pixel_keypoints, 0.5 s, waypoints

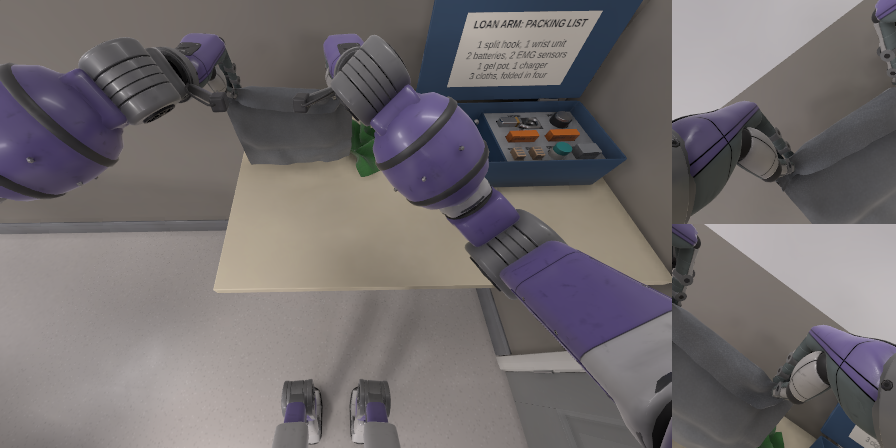R -2 -261 483, -7 1 100, -12 -99 0, 0, tips 15 36 125, 21 49 125, 7 49 127, -12 47 122. L -196 -262 482, 5 0 100, -9 100 0, 0, tips 15 -36 125, 21 -50 125, 4 -50 125, -13 -48 123. Base. Head 0 60. Camera 1286, 0 -50 -87

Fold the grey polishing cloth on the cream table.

Rt503535483i498482491m498488493r500500500 L359226500t505468484i498520490m501509495r500500499
